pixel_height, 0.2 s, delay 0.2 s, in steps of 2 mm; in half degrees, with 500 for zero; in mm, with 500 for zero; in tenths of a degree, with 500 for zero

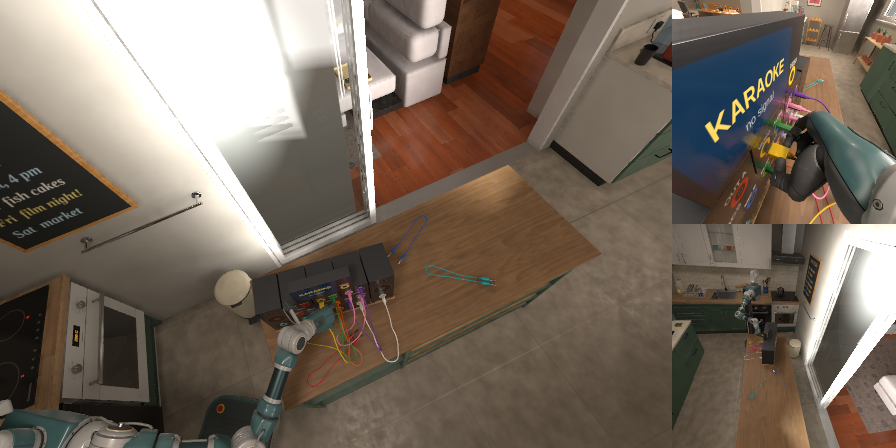R -214 1144 340, -13 85 51, 95 -3 31, 7, tips 19 31 107, 18 61 109, 7 45 63, -10 43 56, -22 41 51. Base. Camera 2213, -12 84 53, 99 14 0

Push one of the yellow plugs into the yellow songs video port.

R322306535500500500493t500516491i503485491m500500500r500500500l500500500 B500500500
